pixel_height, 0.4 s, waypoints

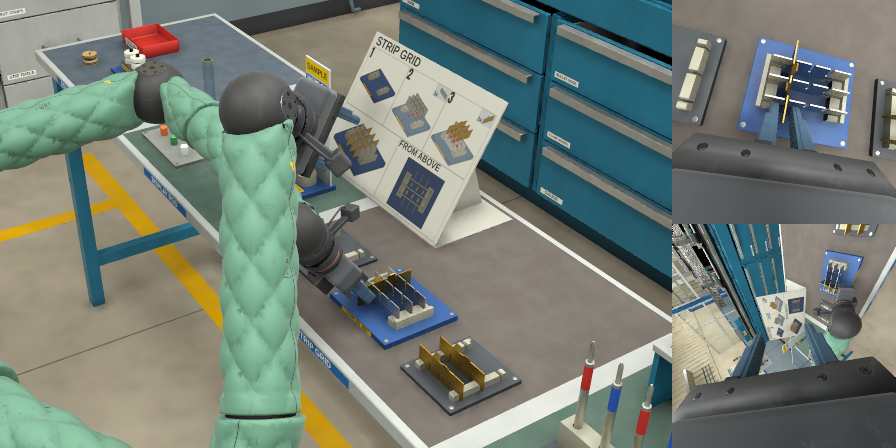R 2 596 1162, 44 55 71, -41 82 -39, 56. L 42 987 1362, 51 80 33, 53 1 -85, 16. Camera 1026, 0 53 85, 100 0 0

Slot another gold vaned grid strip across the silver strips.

R338140430 L361289043500500500500
